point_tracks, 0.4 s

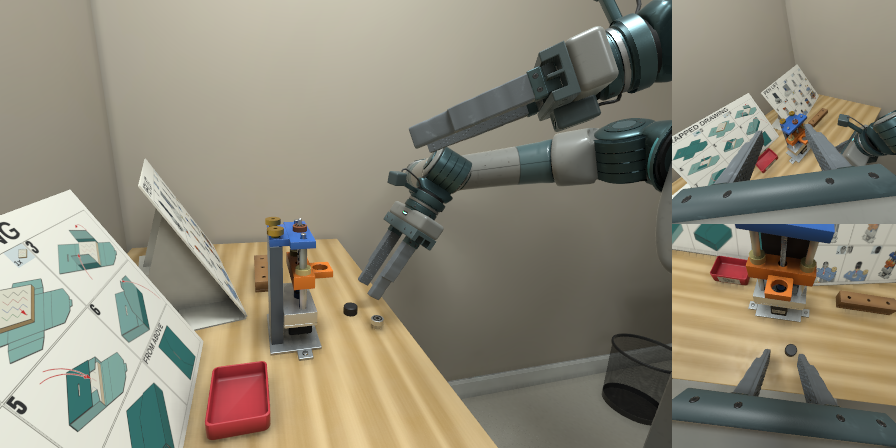R 68 118 642, -53 84 12, -24 -28 93, 50. L 114 -105 402, -84 28 46, 44 -14 89, 76. Base. Camera 358, 4 -96 -28
0: (404.2, 232.0, 0.628)
1: (376.2, 292.1, 0.609)
2: (364.1, 275.8, 0.674)
10: (540.0, 90.9, 0.346)
11: (435.7, 140.3, 0.444)
12: (420.5, 132.9, 0.360)
base: (0.000, 0.000, 0.000)

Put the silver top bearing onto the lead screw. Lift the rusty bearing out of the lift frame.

0: (430.6, 230.3, 0.596)
1: (403.1, 294.3, 0.577)
2: (387.3, 277.0, 0.642)
10: (448.4, 101.5, 0.419)
11: (376.0, 157.4, 0.498)
12: (367.5, 160.8, 0.421)
